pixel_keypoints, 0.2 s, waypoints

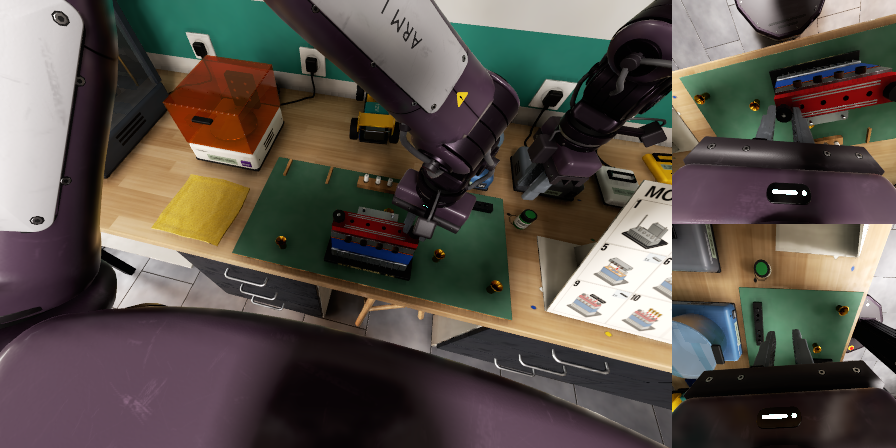R 373 -71 523, 0 51 86, -12 85 -51, 24. L 151 11 508, 0 51 86, -85 -45 27, 22. Base. Camera 1359, 0 -51 -86

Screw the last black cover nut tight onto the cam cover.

R736372500 L599448501566497504593517496 B500500500
